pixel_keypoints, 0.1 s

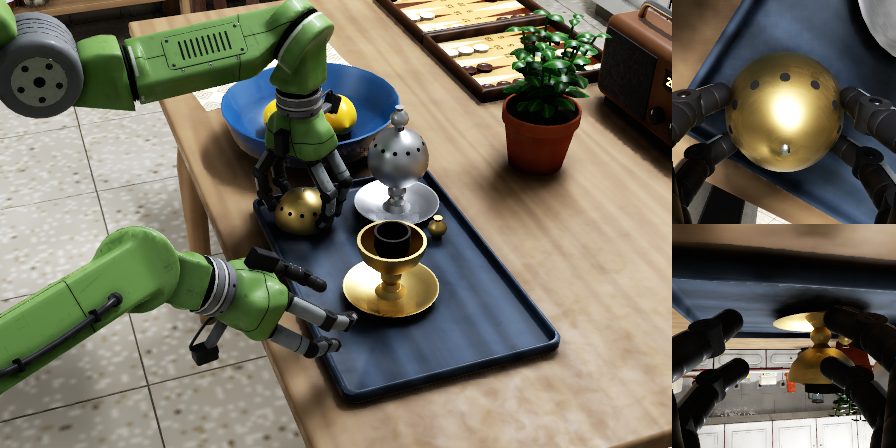R -15 102 1055, 70 24 67, -51 -49 70, 49, tips 19 -33 146, 18 33 146, -18 32 147, -18 -33 147. L -45 -27 1285, 1 82 58, 83 31 -46, 65, tips 18 41 146, 18 -40 146, -18 -39 147, -18 40 147. Camera 754, -1 -82 -58

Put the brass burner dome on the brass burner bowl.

R405603500501656502472609499t500500500i500500501m500500500r500500500 L463356500487481503447458497t500484497i500524496m500522495r500476495
